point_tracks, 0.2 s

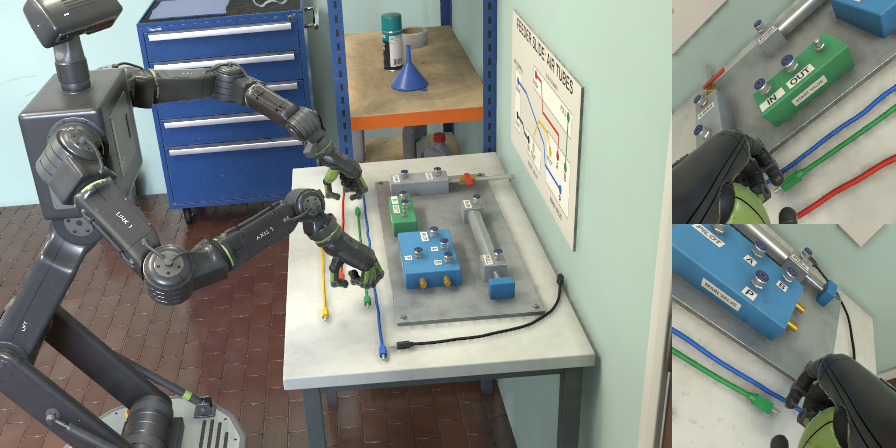R 40 135 1790, -2 89 45, 100 3 -2, 15, tips 17 25 106, 17 67 107, 6 44 74, -10 40 66, -21 39 59. L 22 -58 2176, -2 89 46, -100 -1 -2, 11, tips 17 -28 106, 17 -65 108, 6 -44 74, -10 -40 66, -21 -39 60. Base. Camera 1802, -8 -89 -46
0: (356.2, 236.8, 1.736)
1: (345.9, 288.4, 1.790)
2: (363.0, 289.0, 1.790)
3: (0.017, 0.025, 0.106)
4: (0.017, 0.067, 0.107)
5: (0.006, 0.044, 0.074)
6: (-0.010, 0.040, 0.066)
7: (-0.021, 0.039, 0.059)
10: (345.1, 155.5, 2.121)
11: (337.6, 199.8, 2.176)
12: (350.2, 200.0, 2.176)
13: (0.017, -0.028, 0.106)
14: (0.017, -0.065, 0.108)
15: (0.006, -0.044, 0.074)
16: (-0.010, -0.040, 0.066)
17: (-0.021, -0.039, 0.060)
base: (0.000, 0.000, 0.000)

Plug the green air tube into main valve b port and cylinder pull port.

0: (358.9, 235.2, 1.744)
1: (349.3, 286.5, 1.799)
2: (365.9, 286.6, 1.799)
3: (0.017, 0.024, 0.106)
4: (0.017, 0.066, 0.107)
5: (0.005, 0.044, 0.074)
6: (-0.010, 0.041, 0.066)
10: (348.7, 158.2, 2.122)
11: (341.5, 202.7, 2.176)
12: (354.0, 202.7, 2.177)
14: (0.017, -0.066, 0.108)
